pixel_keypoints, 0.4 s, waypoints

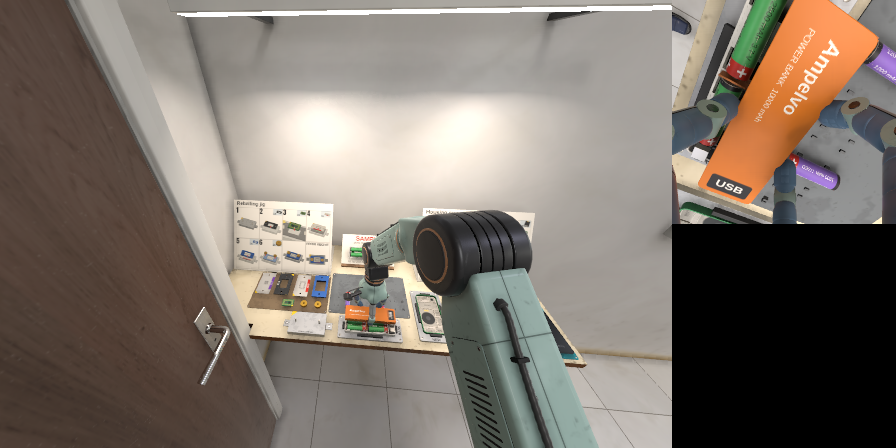R 115 292 772, 0 83 56, 9 -56 83, 58, tips 0 -43 147, 29 18 145, -29 18 145. Base. Camera 737, 0 -81 -58

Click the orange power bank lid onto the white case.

R535596501533648489532625480t500512498i499491498m500493499 B500500500
